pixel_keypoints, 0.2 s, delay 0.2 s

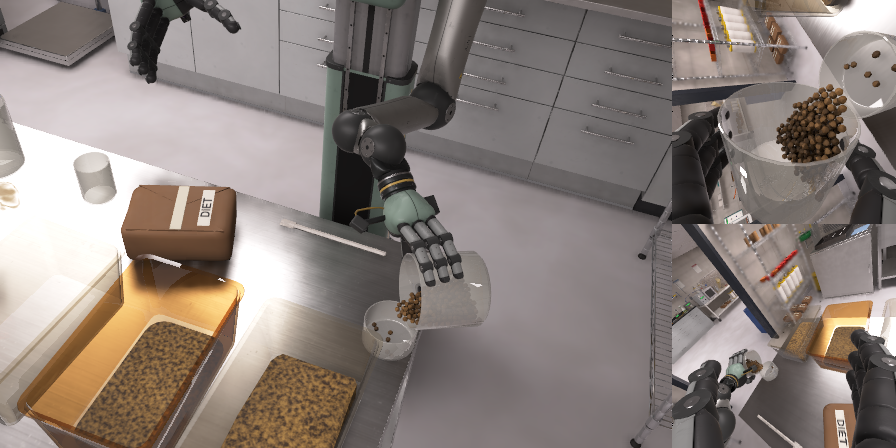R -224 -268 931, 33 85 -41, -92 39 8, 126, tips 0 -75 145, 23 74 147, 0 74 147, -23 74 147. L 148 89 978, 30 93 -23, -16 29 94, 111, tips 0 68 145, 23 -62 146, 0 -61 147, -23 -60 147. Camera 857, 6 -73 -68

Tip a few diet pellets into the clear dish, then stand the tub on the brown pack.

R333151500394201500307262500 L562478498582591491599569503t500472503i500513501m500513501r500512501
